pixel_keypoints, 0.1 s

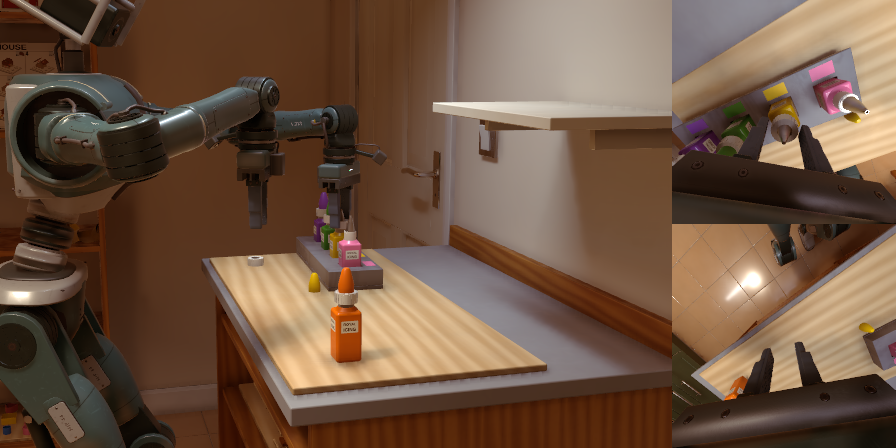R -132 -8 1537, 0 98 19, 12 -18 98, 31. L 9 -8 1888, 1 99 17, -41 16 -90, 43. Base. Camera 1320, 0 -98 -18

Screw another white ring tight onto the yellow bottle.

R421387500 L503408500504497498502489501 B500500500
